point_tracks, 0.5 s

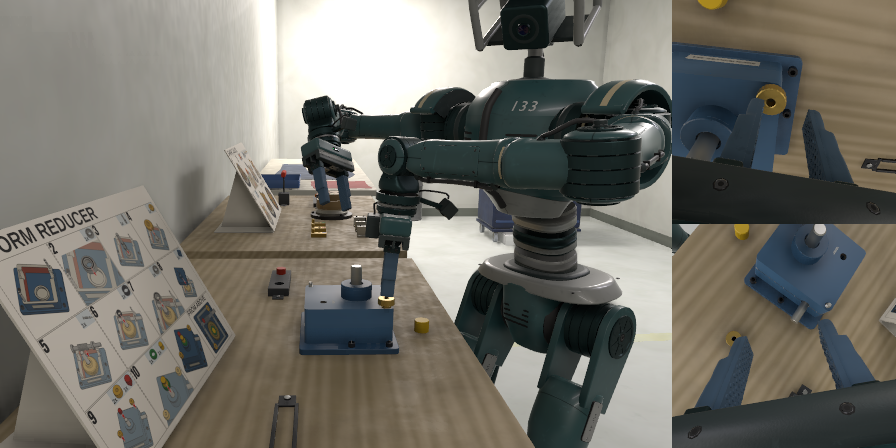R -1 -45 1147, 16 92 -35, -64 -17 -75, 57. L 84 99 934, -9 98 20, -8 19 -98, 35. Base. Camera 392, 1 -98 -20
0: (325.1, 147.7, 1.189)
1: (346.4, 204.2, 1.176)
2: (321.6, 196.5, 1.119)
10: (395.2, 211.5, 0.911)
11: (386.7, 288.9, 0.908)
12: (386.6, 279.1, 0.961)
base: (0.000, 0.000, 0.000)

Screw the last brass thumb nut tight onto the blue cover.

0: (346.0, 179.6, 1.176)
1: (348.5, 238.2, 1.209)
2: (351.3, 238.3, 1.138)
10: (409.7, 211.8, 0.884)
11: (400.3, 291.2, 0.886)
12: (376.9, 277.8, 0.926)
